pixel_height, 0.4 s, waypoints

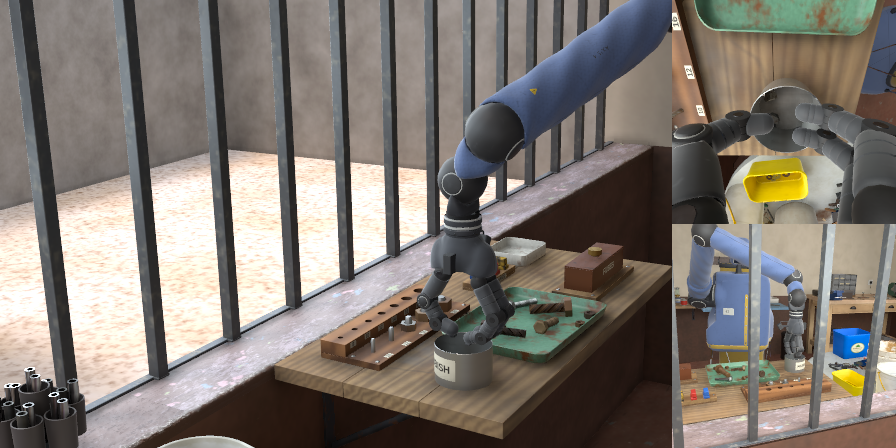R 183 615 1496, 0 100 0, 79 0 -61, 21, tips 0 -23 158, 15 21 160, -15 21 160. Base. Camera 684, -1 27 96, 100 4 0

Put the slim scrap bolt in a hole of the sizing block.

R487298080500446500501t500500500i500500500m500500500 B500500500
